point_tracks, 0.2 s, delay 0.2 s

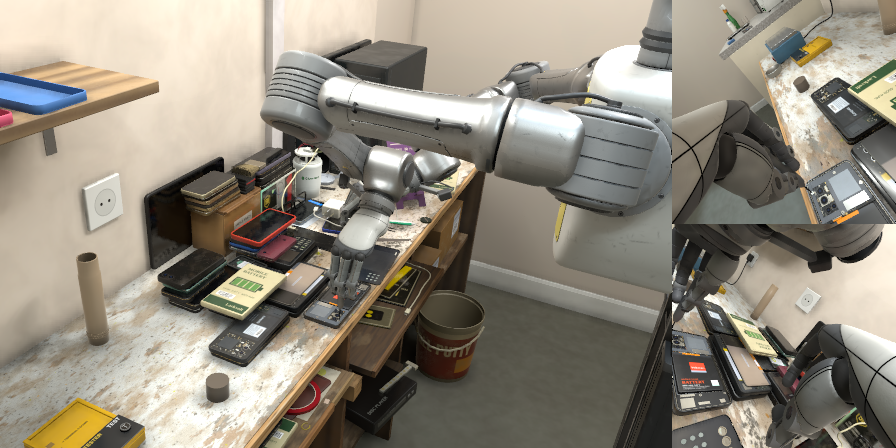R 40 18 1322, -45 85 28, -83 -28 -47, 12, tips 16 31 122, 18 71 124, 7 47 80, -11 44 71. L 13 115 1146, -13 91 39, 42 -31 85, 0, tips 17 -43 133, 26 -59 136, 6 -60 135, -11 -65 130. Camera 710, 5 -89 -46
0: (380.6, 181.8, 1.289)
1: (360.1, 233.5, 1.330)
2: (347.6, 229.3, 1.315)
3: (0.016, 0.031, 0.122)
4: (0.018, 0.071, 0.124)
5: (0.007, 0.047, 0.080)
6: (-0.011, 0.044, 0.071)
10: (351.4, 226.5, 1.099)
11: (344.2, 284.1, 1.155)
12: (339.6, 288.5, 1.137)
13: (0.017, -0.043, 0.133)
14: (0.026, -0.059, 0.136)
15: (0.006, -0.060, 0.135)
16: (-0.011, -0.065, 0.130)

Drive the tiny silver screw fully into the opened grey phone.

0: (380.5, 181.8, 1.289)
1: (360.0, 233.5, 1.330)
2: (347.6, 229.3, 1.315)
3: (0.017, 0.031, 0.122)
4: (0.018, 0.070, 0.124)
6: (-0.010, 0.044, 0.071)
10: (351.2, 225.8, 1.098)
11: (343.8, 283.4, 1.154)
12: (339.1, 287.7, 1.137)
13: (0.020, -0.056, 0.129)
14: (0.023, -0.048, 0.131)
15: (0.006, -0.057, 0.134)
